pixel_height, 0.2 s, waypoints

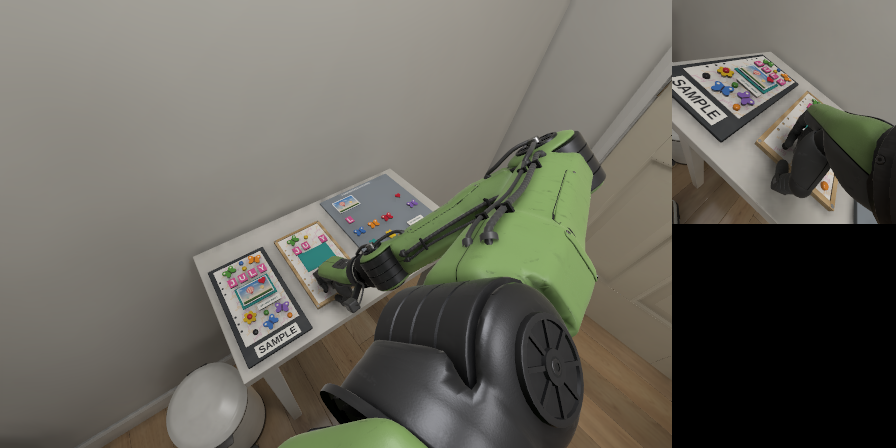R -9 619 327, -4 100 -7, -73 2 68, 12, tips 17 28 106, 17 67 109, 7 43 74, -10 40 66. Base. Head -51 48. Camera 624, 0 75 67, 100 0 0

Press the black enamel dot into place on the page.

R332294002500499502499t500500500i500499499m500500500r500500500 B500500500 E501500
